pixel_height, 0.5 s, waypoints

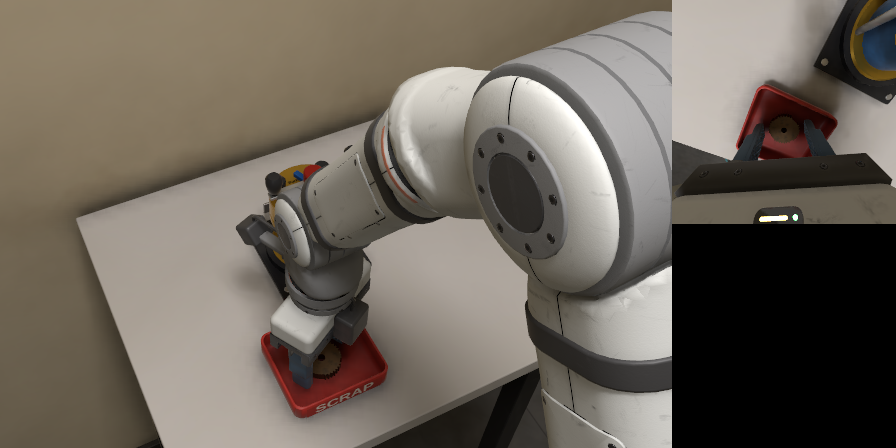R 6 742 434, 0 100 0, 55 0 84, 56. Camera 763, 2 77 64, 100 -3 0

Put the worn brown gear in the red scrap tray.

R325310115500500500540
